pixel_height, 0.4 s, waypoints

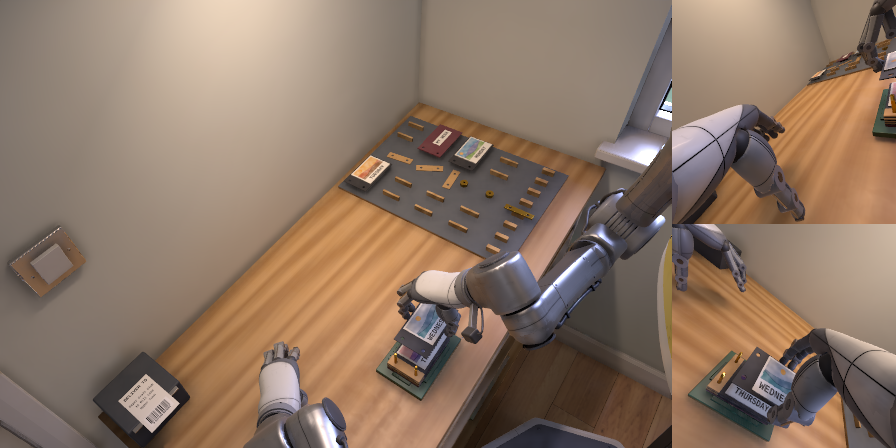R 98 858 502, -1 100 2, -80 -2 60, 66, tips 12 9 134, 26 92 135, 7 92 135, -11 46 63. L -144 889 400, 6 94 33, 24 31 -92, 104, tips 9 10 133, 25 -112 135, 6 -113 135, -11 -113 131. Base. Camera 956, -6 75 66, 100 9 0

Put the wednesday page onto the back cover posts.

R424328085499500500485t499507500i499496500m500496499r500500500 L298384066500500500500 B500500500
